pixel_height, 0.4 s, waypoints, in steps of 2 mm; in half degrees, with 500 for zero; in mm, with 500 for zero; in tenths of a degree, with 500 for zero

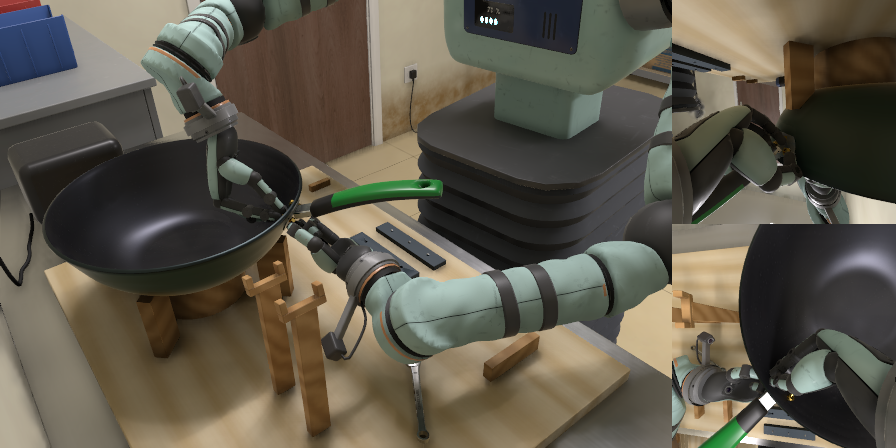R -100 379 602, 83 46 -31, -51 86 -8, 0, tips 12 35 104, 18 42 105, 3 41 105. L -84 391 598, -77 -54 35, -6 -47 -88, 6, tips 15 -26 90, 15 -52 91, 6 -36 62. Base. Camera 1397, -4 56 83, 100 7 0

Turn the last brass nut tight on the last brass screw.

R275211509500500500501t500504499i500497499m500498500 L290219503500500500501t500500500i500500500m500500500 B500500500
